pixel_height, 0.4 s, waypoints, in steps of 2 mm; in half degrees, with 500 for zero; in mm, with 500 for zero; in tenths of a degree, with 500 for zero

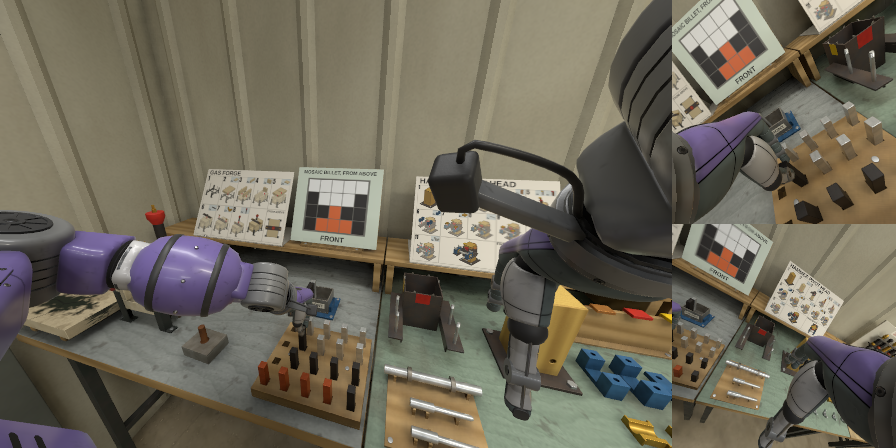R 163 177 162, 0 100 0, 49 0 87, 96, tips 15 -12 123, 21 106 124, 4 106 125, -13 107 122. L -79 422 427, 1 100 4, -23 4 -97, 1, tips 15 -35 124, 16 -58 126, 7 -44 68, -10 -40 61. Base. Camera 1279, 0 34 94, 100 0 0

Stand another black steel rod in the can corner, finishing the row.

R507340552t500500500 L303297459500500500499t503474489i505529486m500500496r500499497 B500500500
